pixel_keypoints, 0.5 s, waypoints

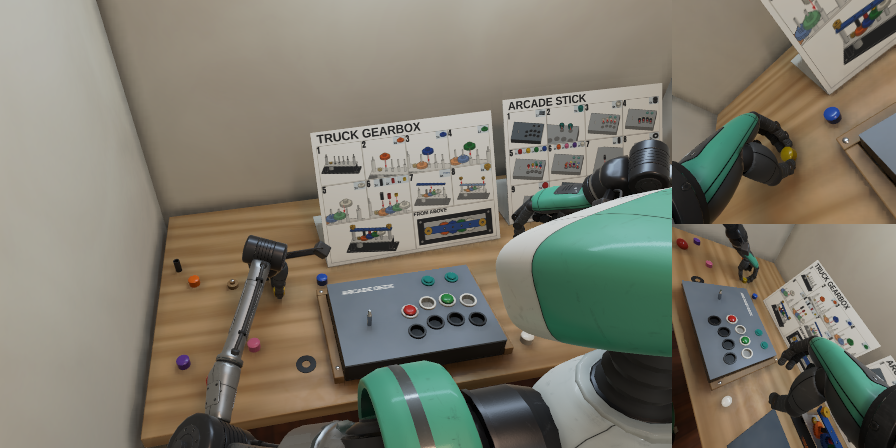R 356 37 869, 2 78 63, -74 -41 53, 45, tips 15 17 124, 24 76 126, 6 77 125, -10 40 66, -21 39 60. L -121 136 1058, 2 78 63, 17 61 -77, 17, tips 15 -31 124, 24 -64 125, 6 -64 125, -10 -40 64, -21 -39 58. Base. Camera 789, -2 -78 -63

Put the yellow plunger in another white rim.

R718446500720543498682517502t500500500i500500500r500500500l500500500 L441512476446584483446573473t500493498i499505499m500505499r500500496l500500496 B500500500
